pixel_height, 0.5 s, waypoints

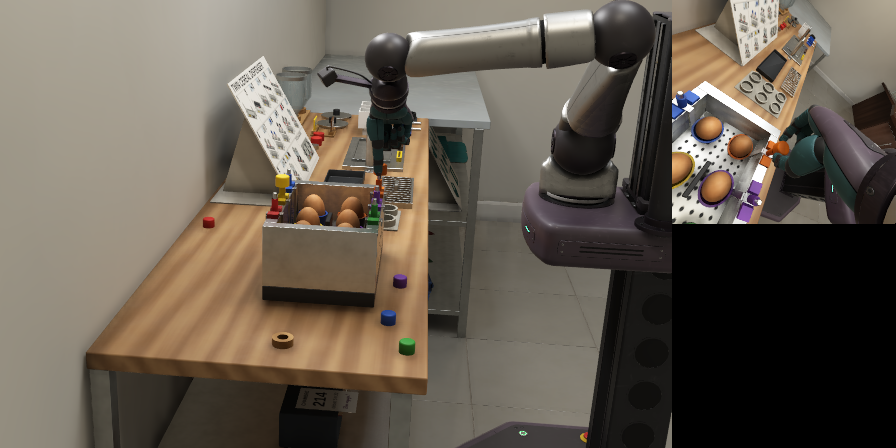R 89 407 1509, 1 100 0, 11 0 99, 9, tips 15 29 124, 15 62 125, 7 45 63, -10 42 56, -22 41 51. Base. Camera 593, 1 33 95, 100 -3 0

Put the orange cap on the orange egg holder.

R378166183500500500491t501511497i502491497m500500500r500500500l500500500 B500500500
